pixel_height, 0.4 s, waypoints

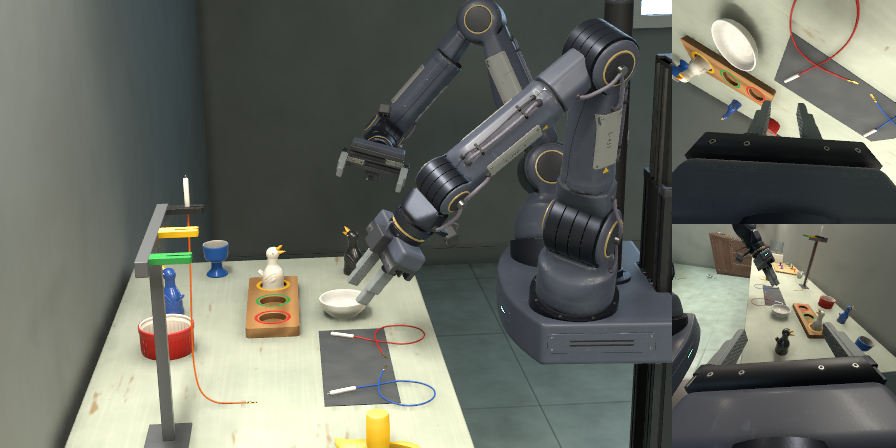R 52 556 2116, -17 19 -97, -96 -26 12, 110. L 22 621 1670, -59 79 16, 28 39 -88, 37. Camera 715, -1 29 96, 100 3 0

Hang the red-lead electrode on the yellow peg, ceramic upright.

R369177159500500500500 L351295077471544496497
